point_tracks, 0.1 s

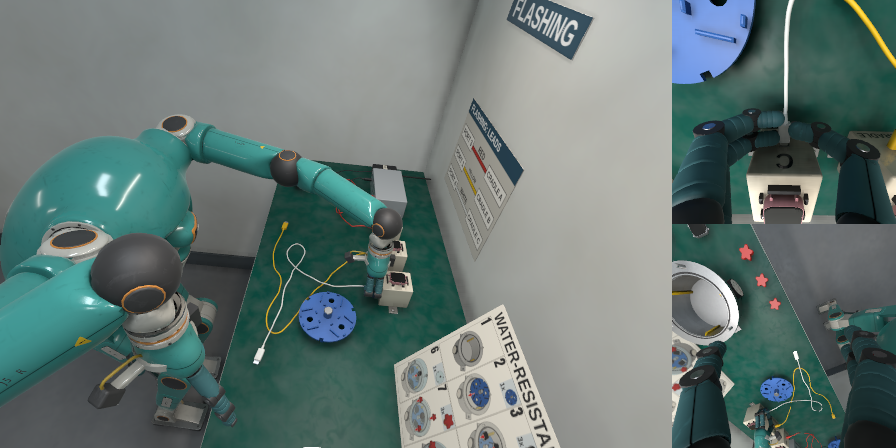R -204 220 467, -11 75 65, -88 -37 29, 126, tips 0 -75 146, 12 74 147, -12 74 147. L 93 175 942, -9 75 66, 6 -65 75, 5, tips 0 13 129, 12 -8 130, -12 -11 130. Base. Camera 769, 10 -75 -65
0: (164.8, 338.5, 0.389)
1: (226.5, 414.9, 0.447)
2: (144.4, 359.7, 0.488)
3: (0.000, -0.075, 0.146)
4: (0.012, 0.074, 0.147)
5: (-0.012, 0.074, 0.147)
10: (376.9, 257.1, 0.863)
11: (369.2, 283.6, 0.952)
12: (369.4, 291.0, 0.932)
13: (0.000, 0.013, 0.129)
14: (0.012, -0.008, 0.130)
15: (-0.012, -0.011, 0.130)
base: (0.000, 0.000, 0.000)

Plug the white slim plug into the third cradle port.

0: (165.1, 338.6, 0.390)
1: (226.8, 415.0, 0.447)
2: (144.6, 359.8, 0.488)
10: (377.8, 257.2, 0.863)
11: (370.0, 284.5, 0.949)
12: (370.2, 290.4, 0.934)
13: (0.000, 0.002, 0.121)
14: (0.012, 0.001, 0.125)
15: (-0.012, -0.001, 0.125)
